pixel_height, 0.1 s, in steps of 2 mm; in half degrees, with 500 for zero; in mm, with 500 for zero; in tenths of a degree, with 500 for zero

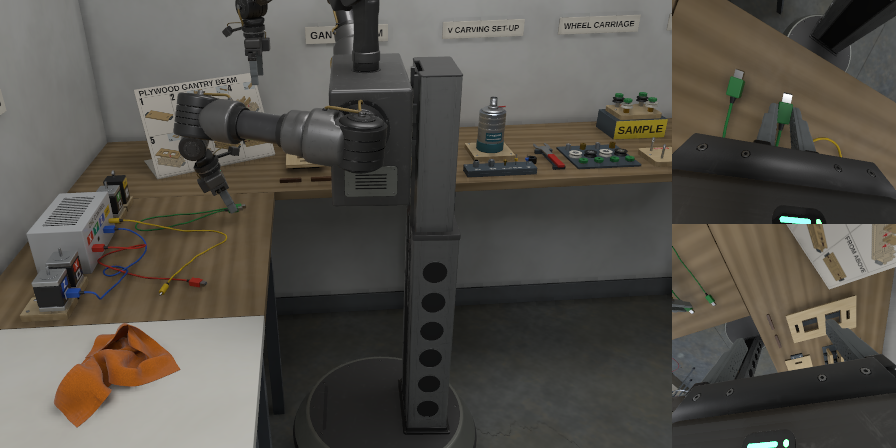R -255 464 1925, 0 100 0, 2 0 100, 110. L -311 741 1574, 37 93 8, 30 -4 -95, 18. Base. Camera 1628, -1 45 89, 100 3 0

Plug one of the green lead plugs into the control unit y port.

R257075582 L221198458488472506482
